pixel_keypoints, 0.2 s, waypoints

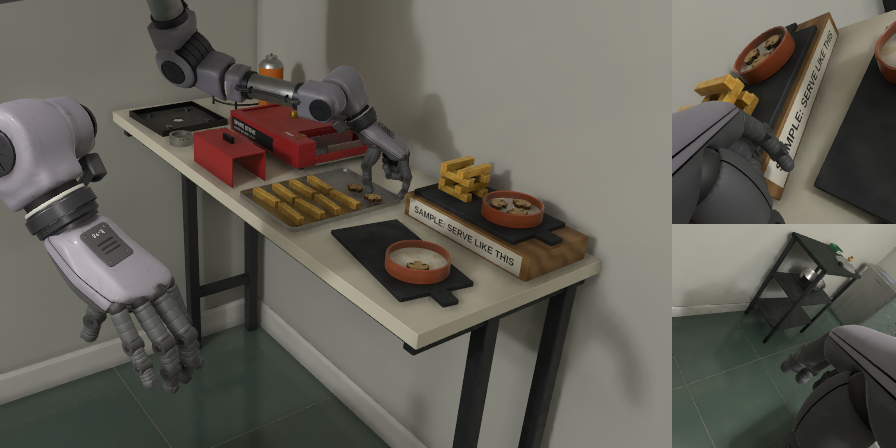R -193 120 721, -5 90 44, 92 22 -34, 96, tips 15 -12 123, 26 105 124, 5 106 125, -16 106 122, -40 102 103. L 101 -69 1490, -5 90 44, -99 -11 12, 31, tips 15 -15 124, 23 -78 125, 5 -43 74, -11 -40 66, -27 -38 59. Base. Camera 652, 5 -90 -44

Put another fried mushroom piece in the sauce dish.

R295520500256658499353707499 L545359538528437538555443536t500500500i499500500m500500499r500500499l500500499 B500500500
